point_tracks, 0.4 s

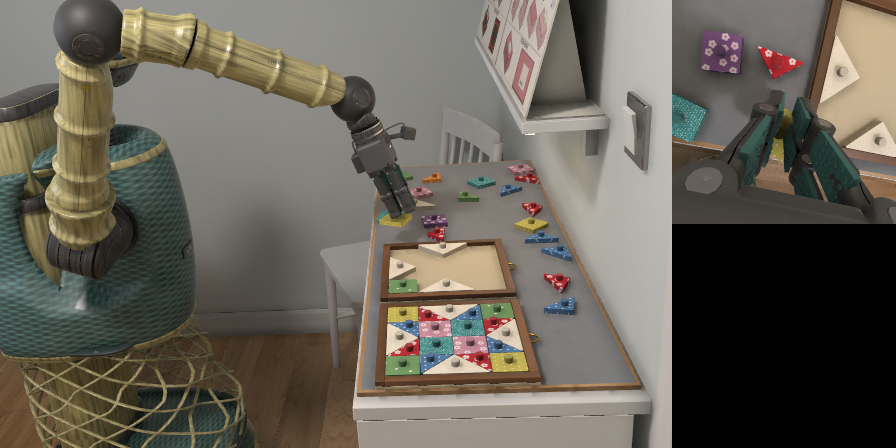R 128 -38 1520, 42 86 29, -14 38 -91, 12. Base. Camera 629, -9 -92 -37
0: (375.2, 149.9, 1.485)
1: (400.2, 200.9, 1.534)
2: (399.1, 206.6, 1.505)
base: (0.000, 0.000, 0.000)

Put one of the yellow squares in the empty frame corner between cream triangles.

0: (380.2, 160.8, 1.423)
1: (403.6, 212.5, 1.479)
2: (406.2, 216.1, 1.460)
